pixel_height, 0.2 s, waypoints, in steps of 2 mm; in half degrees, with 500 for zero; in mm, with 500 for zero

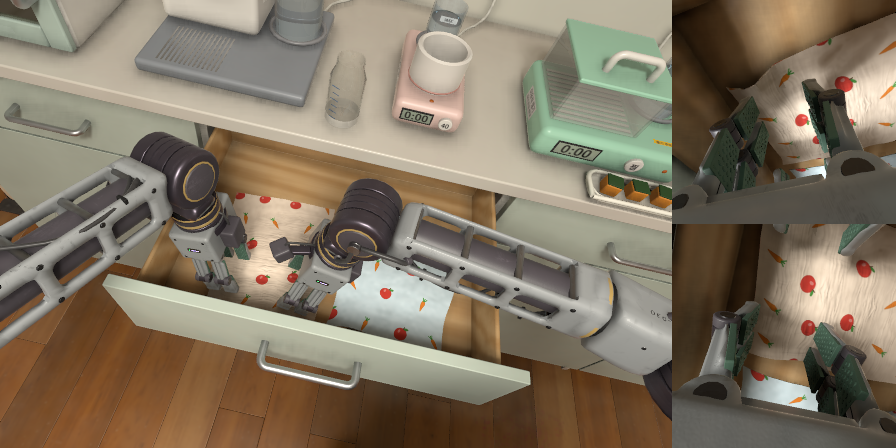R 20 614 278, -29 96 5, 19 0 98, 60. L -98 611 302, 17 98 -3, 20 0 98, 49. Camera 1354, 11 83 54, 99 -13 0

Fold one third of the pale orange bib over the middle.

R295293356501500501500 L228267360500500500451
